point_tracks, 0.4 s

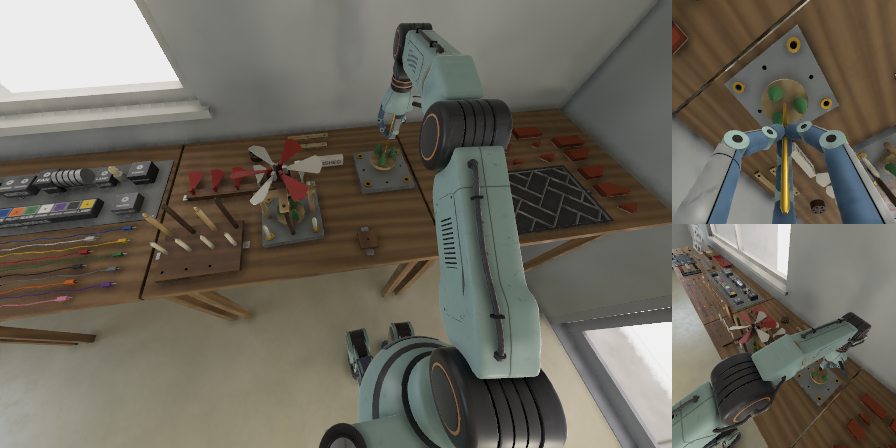R 180 -304 751, 0 51 86, -83 48 -29, 2, tips 0 -8 146, 8 5 145, -8 5 146. Base. Camera 673, 0 -51 -86
0: (397.4, 96.7, 0.648)
1: (391.2, 131.0, 0.754)
2: (386.3, 133.4, 0.748)
3: (0.000, -0.008, 0.146)
4: (0.008, 0.005, 0.145)
5: (-0.008, 0.005, 0.146)
base: (0.000, 0.000, 0.000)

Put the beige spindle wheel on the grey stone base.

0: (397.4, 98.1, 0.651)
1: (391.2, 132.2, 0.758)
2: (386.5, 134.4, 0.752)
3: (0.000, -0.002, 0.143)
4: (0.001, 0.001, 0.141)
5: (-0.001, 0.001, 0.142)
